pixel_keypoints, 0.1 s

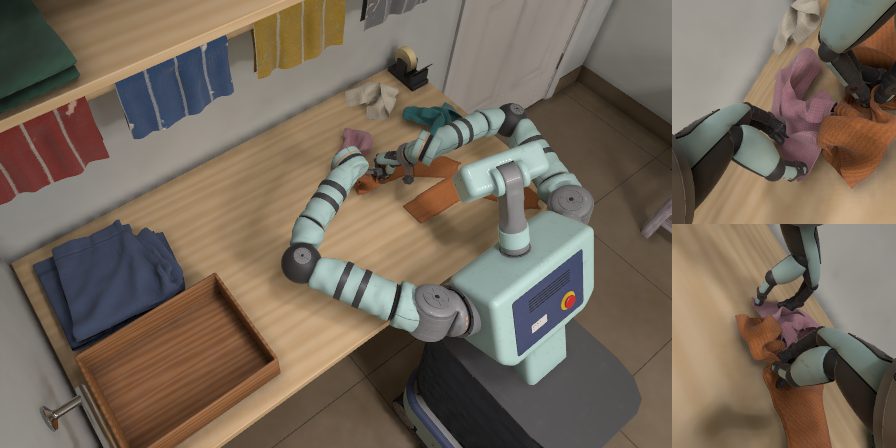R 132 -132 1586, -4 55 83, -83 -48 28, 0, tips 19 44 101, 20 56 108, 4 32 99. L 18 -132 1580, -2 54 84, 25 82 -52, 37, tips 13 -14 105, 18 -64 105, 4 -64 105. Base. Camera 2052, 2 -56 -83

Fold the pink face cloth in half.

R550390505549434505543429505t498522485i495462483m500499499 L507389505508445503503418506t501500500i501500500m500500500 B500500500
